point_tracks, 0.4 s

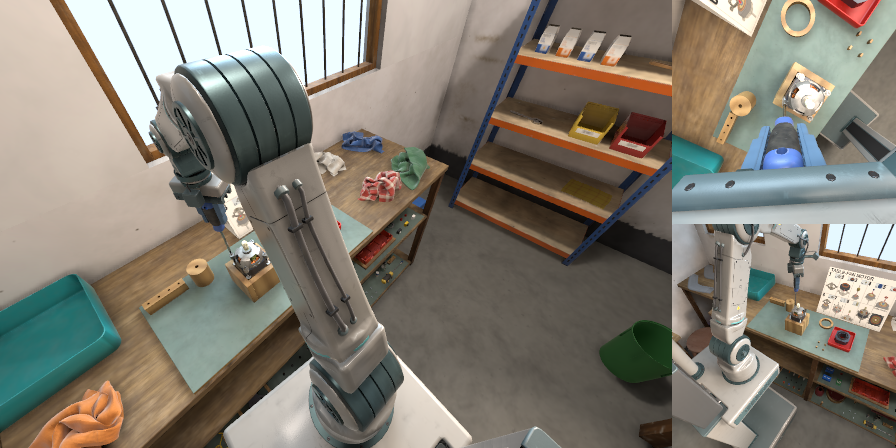R -299 -16 679, 0 67 74, 99 11 -9, 31. Base. Camera 781, 0 -68 -73
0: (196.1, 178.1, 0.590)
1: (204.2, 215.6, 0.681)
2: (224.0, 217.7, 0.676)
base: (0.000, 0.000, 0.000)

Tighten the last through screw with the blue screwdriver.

0: (197.4, 179.0, 0.593)
1: (213.2, 212.3, 0.693)
2: (217.6, 222.6, 0.669)
